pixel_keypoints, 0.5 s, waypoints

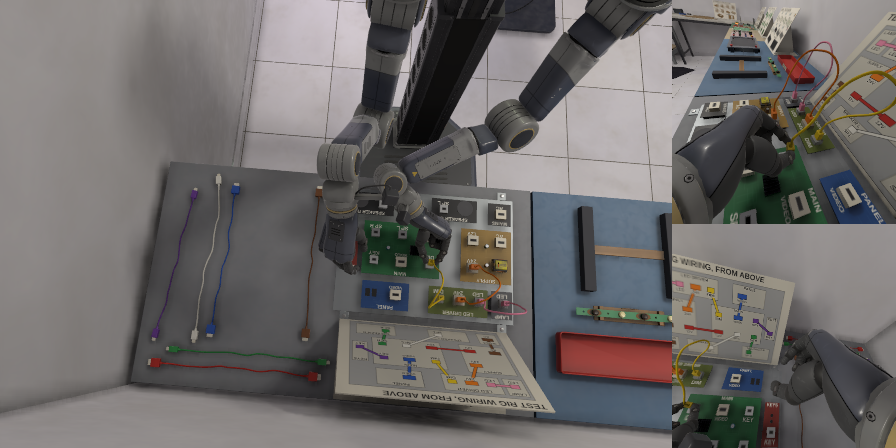R 49 71 977, 35 36 87, -37 90 -23, 17, tips 15 24 124, 15 69 125, 6 43 74, -10 40 66, -22 39 60. L 237 86 1150, 1 84 54, -100 -3 7, 2, tips 16 -34 124, 20 -57 126, 7 -45 62, -10 -43 56, -22 -42 51. Base. Camera 1206, 1 -24 -97

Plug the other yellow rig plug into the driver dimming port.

R503520500524539499520559501t500500500i500500500m500500500r500500500l501500500 L599490504591551504596551504t502492498i497509497r500500500l500500500 B500500500
